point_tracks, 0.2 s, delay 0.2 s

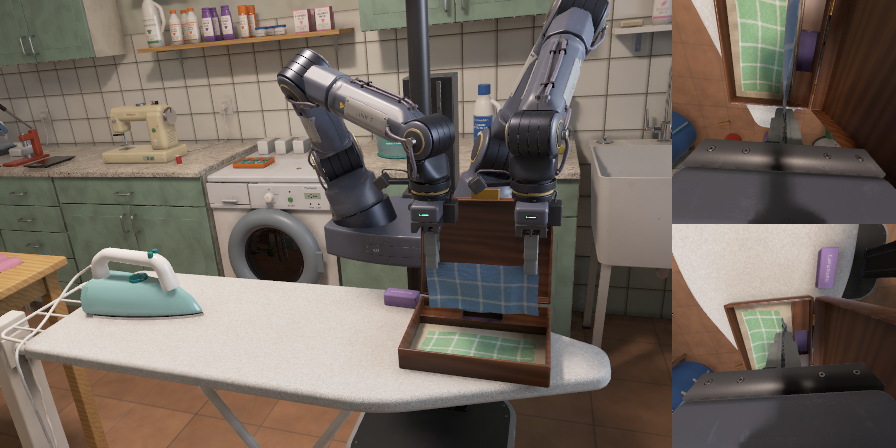R 173 65 973, 9 94 34, 35 -35 87, 2. L 327 70 914, 10 94 34, 34 -35 87, 2. Base. Camera 1436, -10 -94 -34
0: (429.3, 195.6, 0.932)
1: (430.4, 262.1, 0.963)
2: (432.8, 257.0, 0.982)
10: (531.4, 196.6, 0.874)
11: (529.9, 261.9, 0.924)
12: (529.5, 267.4, 0.905)
base: (0.000, 0.000, 0.000)

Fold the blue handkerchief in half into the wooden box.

0: (427.6, 196.0, 0.933)
1: (428.9, 262.2, 0.965)
2: (431.0, 257.6, 0.983)
10: (530.3, 196.4, 0.875)
11: (528.9, 261.4, 0.926)
12: (528.4, 267.5, 0.905)
